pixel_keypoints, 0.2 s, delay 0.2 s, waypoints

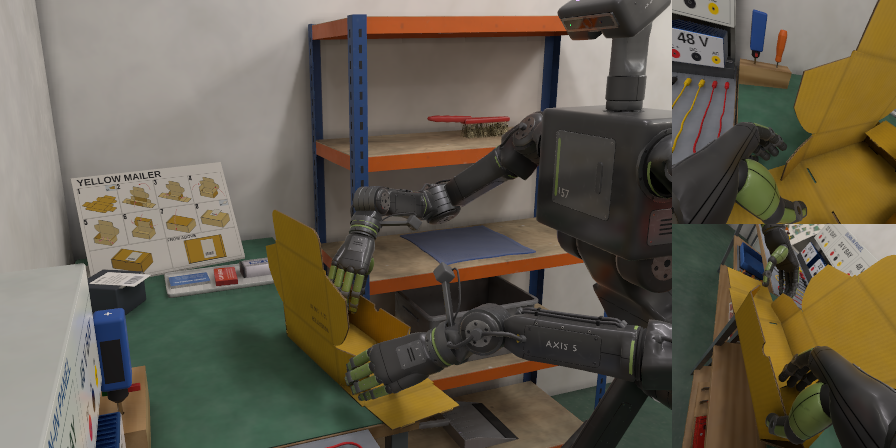R 40 163 1253, -11 96 25, -29 21 -93, 44, tips 15 17 124, 21 76 125, 4 76 125, -13 78 122, -28 79 109. L 68 237 996, -23 44 87, 94 -15 32, 71, tips 15 -4 124, 21 -90 125, 4 -90 125, -12 -90 122, -27 -89 109. Base. Camera 556, -3 -96 -27

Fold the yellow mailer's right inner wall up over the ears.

R525533500522608498514622503t500500499i500500500m501500500r500500500l500500500 L568677505573698506515721497t500513500i500491501m501488500r500488500l499488495 B500500500
